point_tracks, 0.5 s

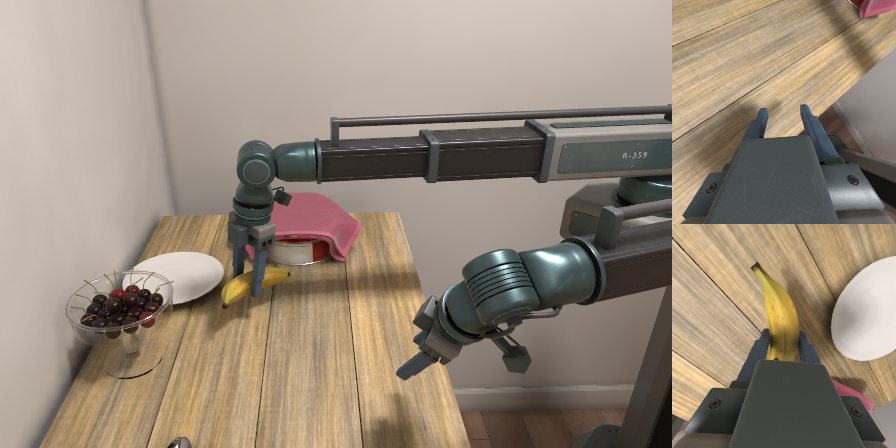R -164 110 1031, -14 88 46, -75 -40 52, 39. L 110 187 793, -27 50 82, 49 -67 57, 48. Camera 1499, 0 -89 -46
0: (250.6, 225.8, 0.975)
1: (257.0, 290.0, 1.015)
2: (235.5, 275.6, 1.046)
10: (449.8, 324.9, 0.695)
11: (422.0, 336.0, 0.812)
12: (402.6, 374.1, 0.774)

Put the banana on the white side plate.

0: (211.0, 210.8, 1.025)
1: (217.5, 270.1, 1.074)
2: (191.7, 260.5, 1.085)
10: (433.2, 303.3, 0.736)
11: (414.5, 318.8, 0.853)
12: (388.1, 348.6, 0.818)
